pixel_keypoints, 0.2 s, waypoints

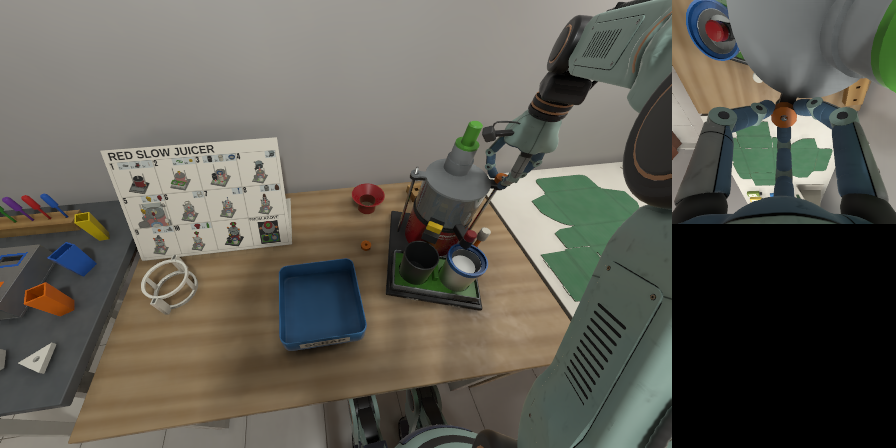R 373 -103 584, 0 63 78, 40 -71 58, 24, tips 0 -20 146, 18 10 146, -16 10 146. Base. Head -8 51. Camera 644, 0 -63 -78

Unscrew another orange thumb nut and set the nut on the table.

R698355496667435504665422491t500512494i485491492m513492493 B500500500 E501500
